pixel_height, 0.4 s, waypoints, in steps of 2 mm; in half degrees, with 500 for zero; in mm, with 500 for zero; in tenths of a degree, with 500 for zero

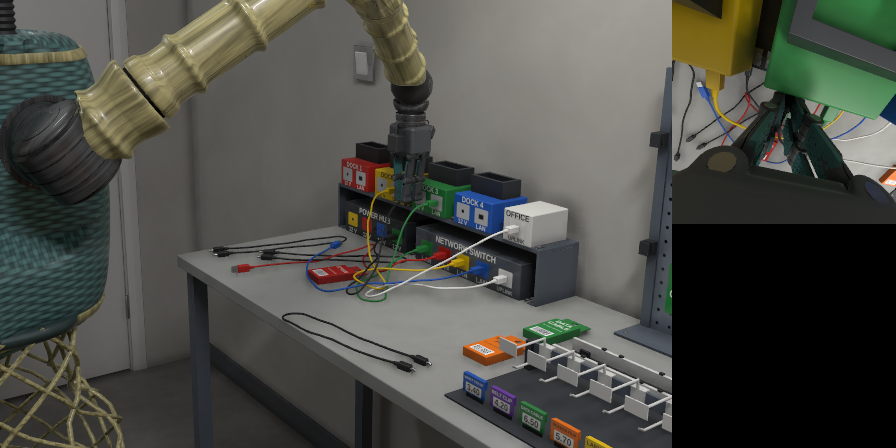R 157 454 1852, -1 100 0, 57 0 -82, 11. Base. Camera 1413, 0 27 96, 100 0 0

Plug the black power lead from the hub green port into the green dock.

R411191479501500499489 B500500500
